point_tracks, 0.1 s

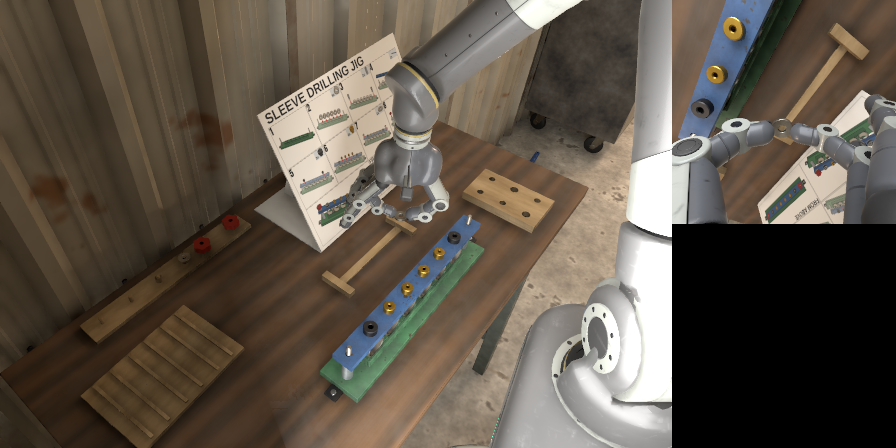R 118 -16 984, -2 69 72, -98 -14 11, 16, tips 0 -22 158, 30 96 176, 0 17 161, -30 95 176. Base. Camera 816, 2 -70 -72
0: (406.3, 164.3, 0.898)
1: (408.4, 215.6, 0.983)
2: (389.0, 212.9, 0.986)
3: (0.000, -0.022, 0.158)
4: (0.030, 0.096, 0.176)
5: (0.000, 0.017, 0.161)
6: (-0.030, 0.095, 0.176)
base: (0.000, 0.000, 0.000)

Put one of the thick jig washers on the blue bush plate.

0: (436.7, 159.1, 0.901)
1: (432.6, 210.8, 0.985)
2: (421.4, 208.3, 0.989)
3: (0.000, -0.017, 0.155)
5: (0.000, 0.008, 0.156)
6: (-0.030, 0.094, 0.176)
